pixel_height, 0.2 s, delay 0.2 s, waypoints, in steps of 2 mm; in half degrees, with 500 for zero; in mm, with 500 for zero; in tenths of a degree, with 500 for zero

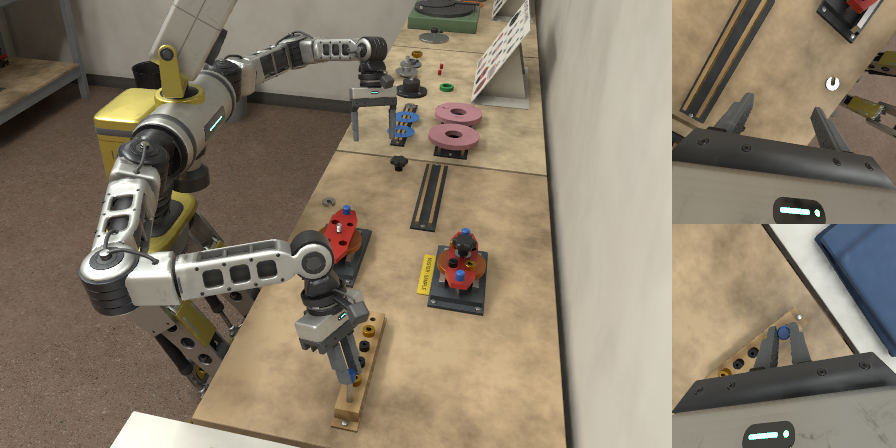R 27 743 688, 28 93 -23, -64 0 -77, 17. L 102 688 1425, 5 94 -34, -99 0 -15, 80. Base. Camera 1639, 1 56 83, 100 -1 0

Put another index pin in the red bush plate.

R348321473500500500492 L373134476 B500500500
